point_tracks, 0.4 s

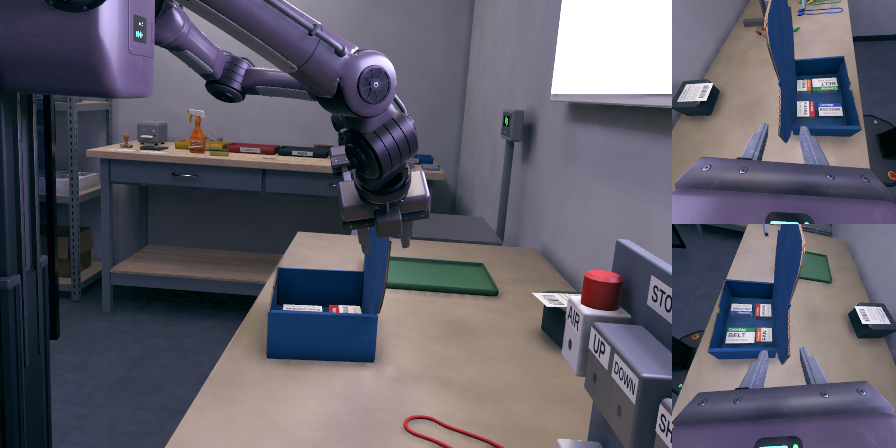R 68 23 924, 8 55 83, 99 -15 0, 44. L 58 -50 1279, 13 83 -54, -99 15 -1, 44. Base. Camera 408, 6 -98 -20
0: (381.9, 188.1, 0.824)
1: (361.3, 243.2, 0.924)
2: (406.9, 236.2, 0.924)
10: (356.0, 149.0, 1.343)
11: (348.8, 199.8, 1.278)
12: (381.7, 194.7, 1.279)
base: (0.000, 0.000, 0.000)

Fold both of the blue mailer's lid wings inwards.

0: (377.4, 196.7, 0.840)
1: (358.0, 250.0, 0.939)
2: (402.8, 243.1, 0.939)
10: (353.4, 155.6, 1.333)
11: (346.5, 207.1, 1.269)
12: (379.6, 201.9, 1.269)
